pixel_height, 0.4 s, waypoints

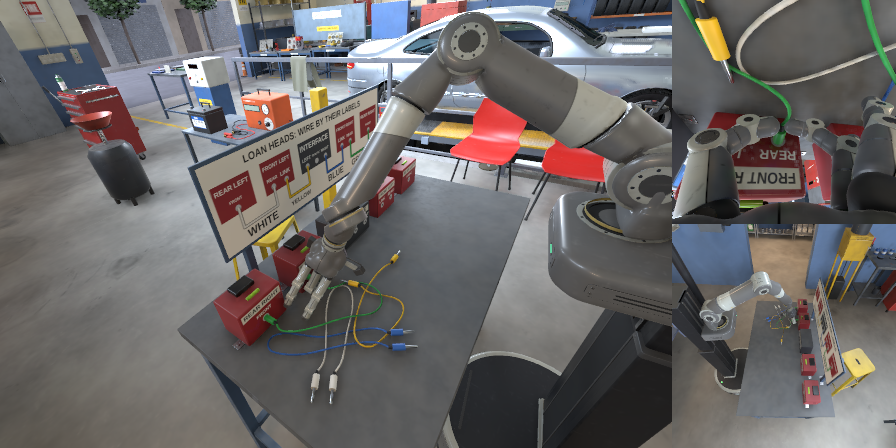R -108 640 611, -34 93 14, -47 -4 -88, 5, tips 0 -18 158, 30 106 171, 0 11 160, -30 104 172. Base. Camera 679, -5 58 81, 100 8 0

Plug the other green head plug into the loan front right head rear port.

R318277063500500500520t500493501i500518486m500512501r500521485 B500500500
